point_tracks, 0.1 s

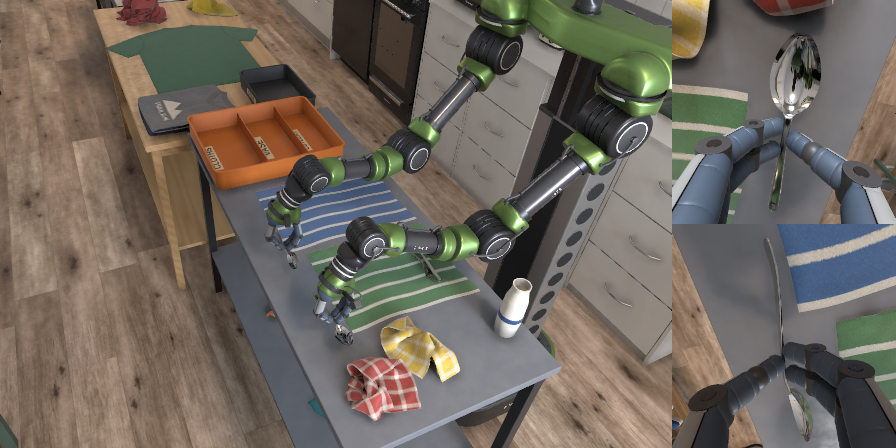R -140 57 1476, -5 76 65, 95 -16 26, 0, tips 0 -8 144, 12 8 146, -12 8 146. L -6 220 1299, -6 76 65, -85 30 -42, 2, tips 0 10 145, 12 -8 147, -12 -10 146. Base. Camera 1083, 5 -75 -65
0: (282.9, 209.7, 1.398)
1: (279.7, 244.5, 1.474)
2: (286.9, 243.2, 1.479)
3: (0.000, -0.008, 0.144)
4: (0.012, 0.008, 0.146)
5: (-0.012, 0.008, 0.146)
10: (335.1, 280.8, 1.221)
11: (328.4, 317.2, 1.295)
12: (336.2, 313.7, 1.304)
13: (0.000, 0.010, 0.145)
14: (0.012, -0.008, 0.147)
15: (-0.012, -0.010, 0.146)
base: (0.000, 0.000, 0.000)

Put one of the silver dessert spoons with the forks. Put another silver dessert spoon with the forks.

0: (283.4, 208.9, 1.399)
1: (280.2, 243.7, 1.475)
2: (287.4, 242.4, 1.480)
3: (0.000, -0.002, 0.142)
4: (0.012, 0.003, 0.144)
5: (-0.012, 0.003, 0.144)
10: (335.4, 278.7, 1.225)
11: (329.0, 314.8, 1.299)
12: (336.2, 311.7, 1.308)
13: (0.000, 0.003, 0.142)
14: (0.012, -0.001, 0.144)
15: (-0.012, -0.004, 0.144)
